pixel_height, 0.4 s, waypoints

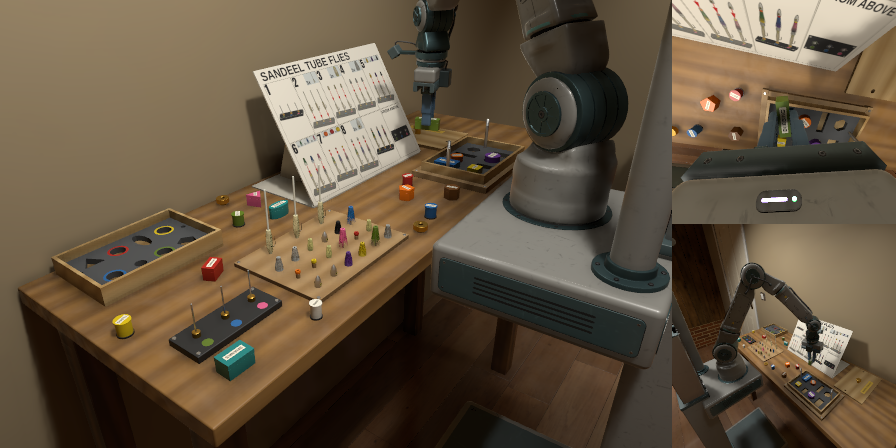R 203 353 1212, 0 100 0, 39 0 92, 16. Base. Camera 480, -1 46 89, 100 3 0

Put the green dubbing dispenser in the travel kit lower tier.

R463129083500528500485 B500500500
